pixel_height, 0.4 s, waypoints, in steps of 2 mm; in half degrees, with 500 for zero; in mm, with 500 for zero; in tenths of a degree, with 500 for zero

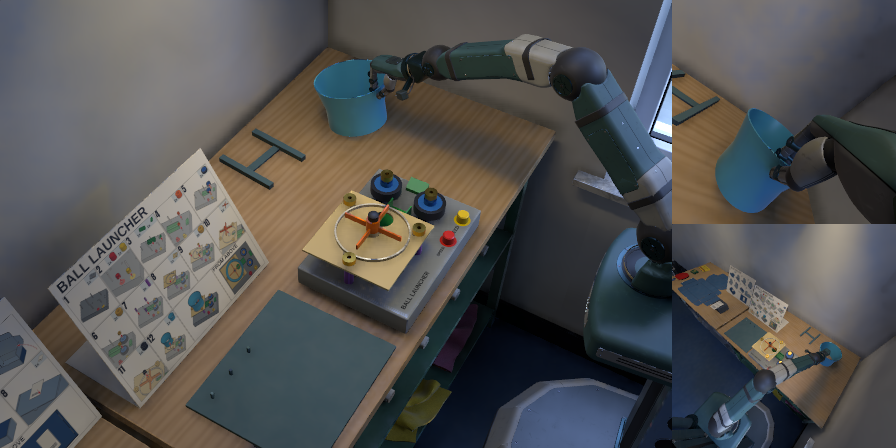R 104 1268 1590, -19 96 20, -65 -27 71, 0, tips 15 38 124, 24 51 126, 7 52 125. Base. Camera 2249, 0 74 68, 100 0 0

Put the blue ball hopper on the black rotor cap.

R368066517498500498500t502517494i498491497m499493497 B500500500
